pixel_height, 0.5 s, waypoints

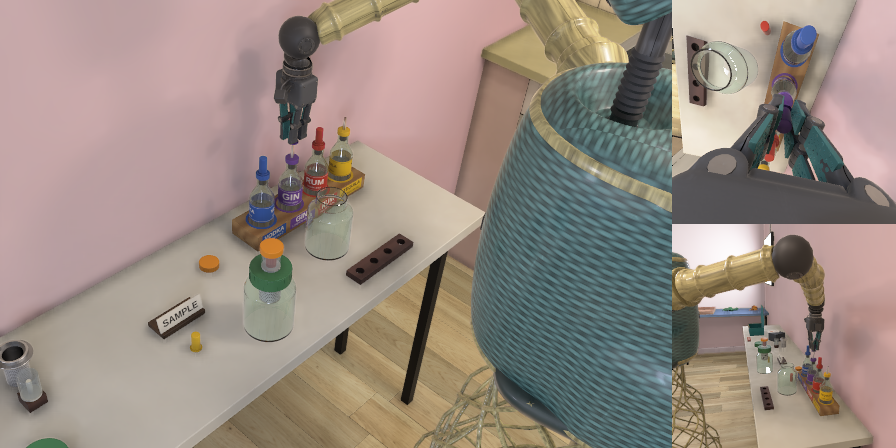R -16 946 1477, 0 100 0, -74 0 68, 13. Base. Camera 1197, 5 63 77, 100 -8 0

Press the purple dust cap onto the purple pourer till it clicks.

R293145213500500500487 B500500500
